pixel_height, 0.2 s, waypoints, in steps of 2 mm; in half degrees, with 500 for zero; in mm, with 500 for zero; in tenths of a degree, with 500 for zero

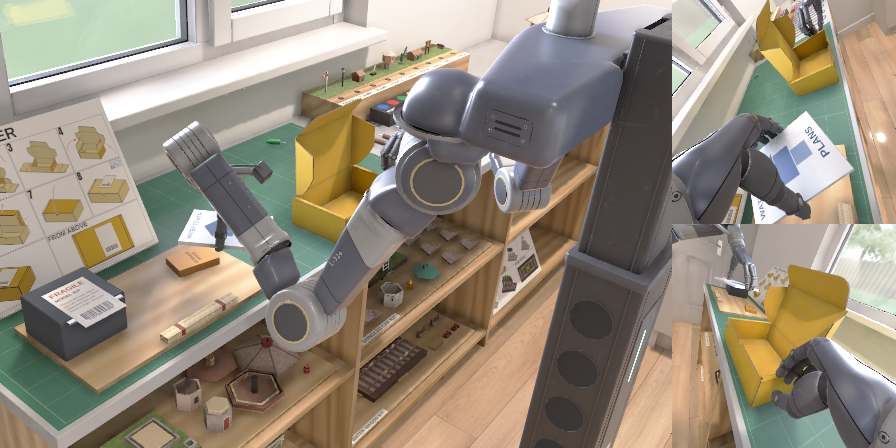R 186 742 1510, -31 87 -39, -91 -39 -14, 16, tips 15 32 124, 22 64 125, 4 62 125, -12 63 122, -27 65 109. L -145 690 1160, 2 100 5, -20 5 -98, 96, tips 15 13 123, 21 -103 124, 4 -103 125, -13 -101 122, -28 -97 106. Base. Camera 1572, 3 50 86, 100 -6 0

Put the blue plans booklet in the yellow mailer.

R397177411500500498498t500500500i498496500m500500499r500500500l500500500 L250220443502482500490t500483504i500512502m500502500r500503501l500498500 B500500500
